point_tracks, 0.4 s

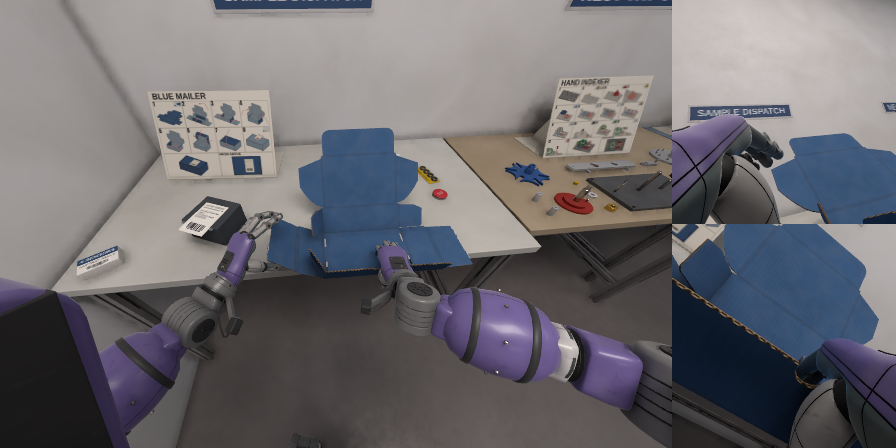R 121 118 600, 0 38 93, 0 -93 38, 70, tips 15 5 125, 21 89 126, 4 89 125, -12 90 121. L -136 41 527, 60 -18 78, 2 98 21, 96, tips 15 9 122, 21 -106 124, 4 -106 125, -13 -106 122. Base. Head 12 47. Camera 1381, 0 -68 -73
0: (390.4, 256.3, 0.489)
1: (381.6, 284.3, 0.583)
2: (379.0, 250.8, 0.617)
3: (0.015, 0.005, 0.125)
4: (0.021, 0.089, 0.126)
5: (0.004, 0.089, 0.125)
6: (-0.012, 0.090, 0.121)
10: (227.9, 255.4, 0.433)
11: (279.1, 263.5, 0.539)
12: (275.6, 216.1, 0.515)
13: (0.015, 0.009, 0.122)
14: (0.021, -0.106, 0.124)
15: (0.004, -0.106, 0.125)
16: (-0.013, -0.106, 0.122)
base: (0.000, 0.000, 0.000)
head: (0.211, 0.822)

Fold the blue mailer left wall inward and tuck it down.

0: (388.9, 259.9, 0.500)
1: (380.3, 286.7, 0.592)
2: (377.7, 259.3, 0.625)
3: (0.015, 0.004, 0.124)
5: (0.006, 0.067, 0.123)
6: (-0.012, 0.091, 0.121)
10: (236.1, 237.2, 0.431)
11: (292.7, 249.5, 0.521)
12: (284.6, 199.8, 0.505)
13: (0.017, 0.008, 0.123)
14: (0.021, -0.106, 0.125)
15: (0.004, -0.106, 0.126)
16: (-0.013, -0.107, 0.122)
